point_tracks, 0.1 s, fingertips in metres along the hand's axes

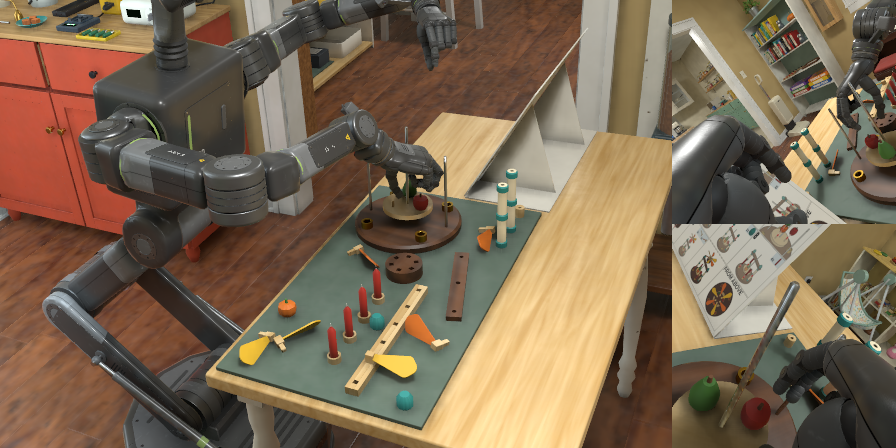R 155 -72 1707, 15 69 71, 95 -29 9, 44, tips 15 17 124, 24 76 125, 7 77 125, -10 41 64, -22 40 57. L 217 -362 1913, 9 100 -1, -15 2 99, 15, tips 15 -26 124, 16 -68 125, 6 -44 74, -10 -40 66, -21 -39 60. Base. Camera 955, -8 -85 -52
0: (407.1, 141.4, 1.622)
1: (397.1, 191.6, 1.704)
2: (427.5, 182.4, 1.709)
3 thumb: (0.015, 0.017, 0.124)
4 index: (0.024, 0.076, 0.125)
5 middle: (0.007, 0.077, 0.125)
6 ring: (-0.010, 0.041, 0.064)
7 little: (-0.022, 0.040, 0.057)
10: (427.2, 8.4, 1.913)
11: (429.8, 63.2, 1.930)
12: (433.9, 59.9, 1.895)
13 thumb: (0.015, -0.026, 0.124)
14 index: (0.016, -0.068, 0.125)
15 middle: (0.006, -0.044, 0.074)
16 ring: (-0.010, -0.040, 0.066)
17 little: (-0.021, -0.039, 0.060)
base: (0.000, 0.000, 0.000)

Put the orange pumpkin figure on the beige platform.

0: (390.8, 149.6, 1.588)
1: (380.2, 200.8, 1.669)
2: (411.7, 190.8, 1.677)
5 middle: (0.006, 0.078, 0.125)
7 little: (-0.022, 0.040, 0.059)
10: (427.3, 8.5, 1.913)
11: (430.0, 63.3, 1.929)
12: (434.0, 60.1, 1.895)
14 index: (0.015, -0.068, 0.125)
17 little: (-0.021, -0.039, 0.059)
